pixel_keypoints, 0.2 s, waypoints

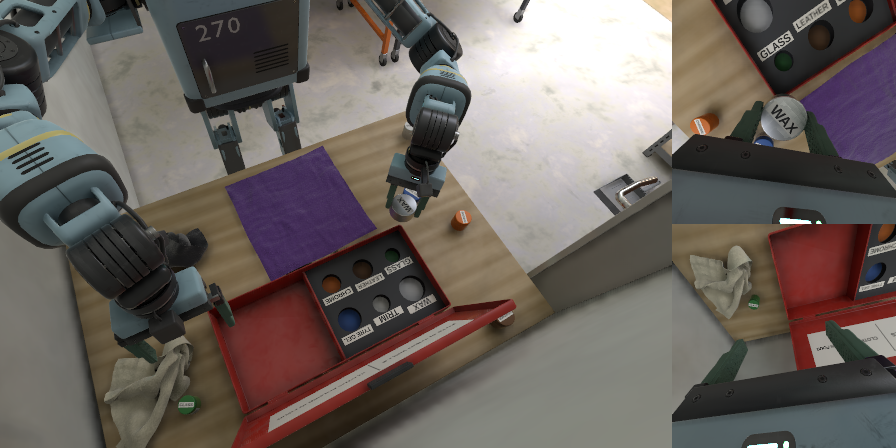R -220 169 564, 8 64 76, 89 -38 23, 110. L 153 -39 844, -13 65 75, -95 -31 10, 57. Base. Camera 1690, 5 -45 -89

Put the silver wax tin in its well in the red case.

R323613530315697527397640525 L582414499552466499580480501 B500500500
